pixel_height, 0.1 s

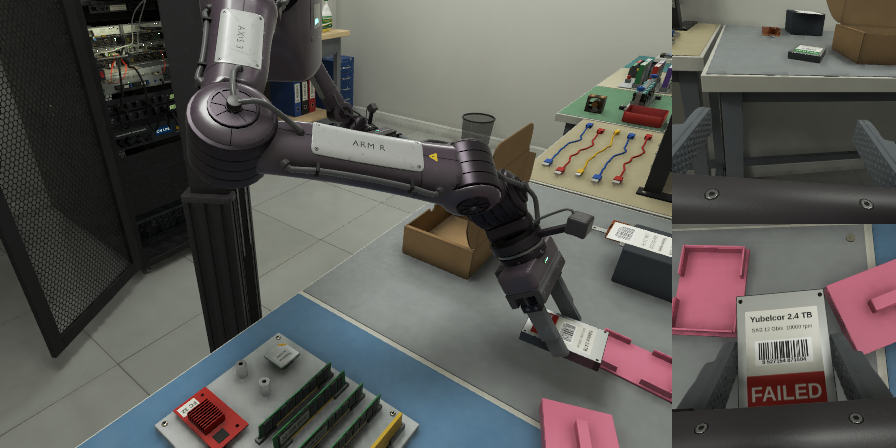R 317 439 468, 50 79 -36, -58 0 -81, 70. L 197 490 1299, 63 7 -77, -77 1 -63, 110. Base. Camera 520, 0 50 87, 100 0 0

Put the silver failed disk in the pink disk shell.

R597334081500510499490 L399149030500500500500 B500500500
